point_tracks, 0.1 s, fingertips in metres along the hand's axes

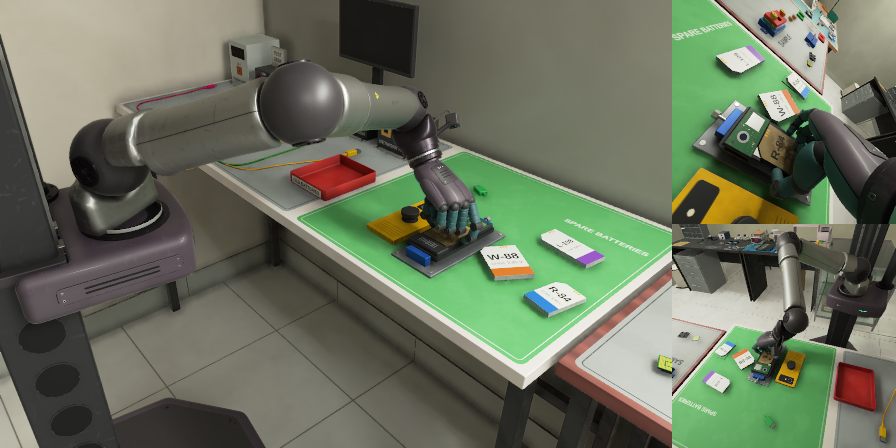R 203 18 1032, 0 86 51, 63 39 -66, 38, tips 15 11 113, 15 83 114, 6 44 74, -10 40 66, -22 39 60. Camera 572, 0 -86 -51
0: (454.7, 172.6, 0.970)
1: (435.7, 226.5, 1.051)
2: (460.3, 239.6, 1.012)
3 thumb: (0.015, 0.011, 0.113)
4 index: (0.015, 0.083, 0.114)
5 middle: (0.006, 0.044, 0.074)
6 ring: (-0.010, 0.040, 0.066)
7 little: (-0.022, 0.039, 0.060)

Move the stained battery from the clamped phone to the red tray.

0: (454.6, 174.8, 0.972)
1: (438.5, 230.0, 1.048)
2: (457.1, 240.0, 1.019)
3 thumb: (0.016, 0.024, 0.111)
4 index: (0.017, 0.070, 0.111)
5 middle: (0.006, 0.044, 0.072)
6 ring: (-0.010, 0.040, 0.064)
7 little: (-0.021, 0.040, 0.058)
